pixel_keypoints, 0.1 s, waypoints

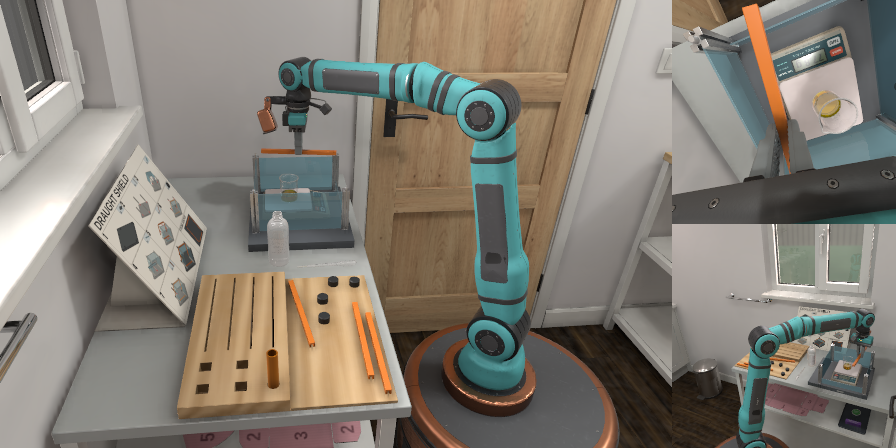R -112 -223 1546, -2 87 50, -1 50 -87, 11. Base. Camera 1572, 2 -87 -50

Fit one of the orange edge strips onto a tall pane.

R458326531459380527460384533 B500500500
